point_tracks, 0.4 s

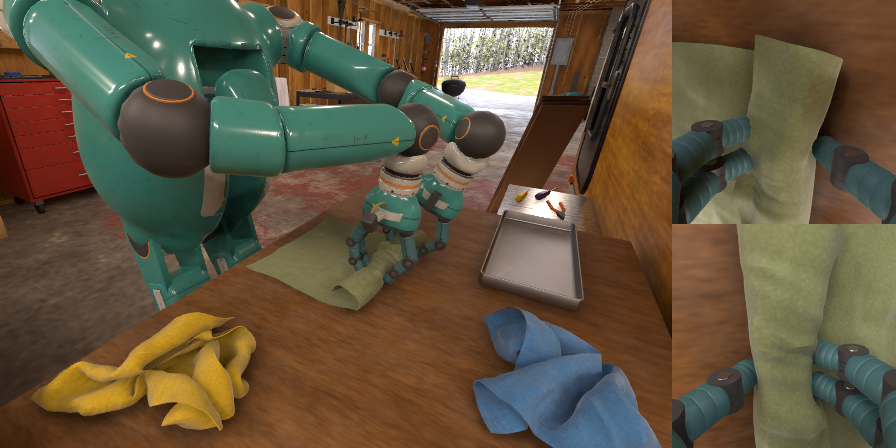R 68 76 601, -15 87 47, -84 -37 40, 29, tips 0 -23 146, 12 23 147, -12 22 147. L 133 35 685, -37 73 57, 77 59 -25, 36, tips 0 27 145, 12 -26 146, -12 -26 147. Base. Camera 1138, 3 -91 -41
0: (392.1, 204.3, 0.544)
1: (388.8, 274.7, 0.591)
2: (363.0, 262.5, 0.610)
3: (0.000, -0.023, 0.146)
4: (0.012, 0.023, 0.147)
5: (-0.012, 0.022, 0.147)
10: (438.7, 192.2, 0.617)
11: (417.1, 250.5, 0.678)
12: (392.9, 232.6, 0.692)
13: (0.000, 0.027, 0.145)
14: (0.012, -0.026, 0.146)
15: (-0.012, -0.026, 0.147)
base: (0.000, 0.000, 0.000)

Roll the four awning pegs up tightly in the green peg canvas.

0: (392.1, 204.8, 0.544)
1: (384.8, 273.3, 0.594)
2: (366.7, 264.7, 0.608)
3: (0.000, -0.010, 0.142)
4: (0.012, 0.012, 0.144)
5: (-0.012, 0.011, 0.144)
10: (428.5, 187.9, 0.625)
11: (411.0, 246.5, 0.682)
12: (395.3, 237.5, 0.693)
13: (0.000, 0.020, 0.144)
14: (0.012, -0.021, 0.146)
15: (-0.012, -0.021, 0.146)
